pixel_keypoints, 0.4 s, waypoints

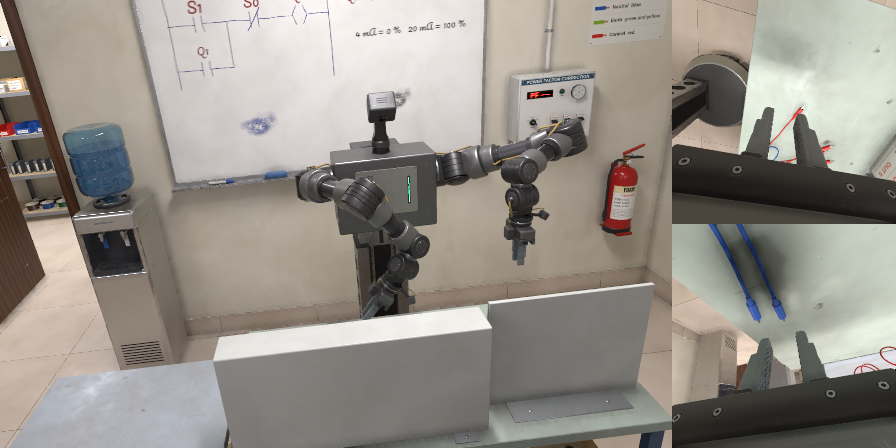R 100 294 1584, -52 77 36, -4 40 -92, 28. L 573 110 1536, 9 92 39, 9 38 -92, 24. Base. Camera 960, -9 -92 -39

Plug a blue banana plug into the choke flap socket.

R550595506529630503531643503 L682498500683555500677546500 B500500500
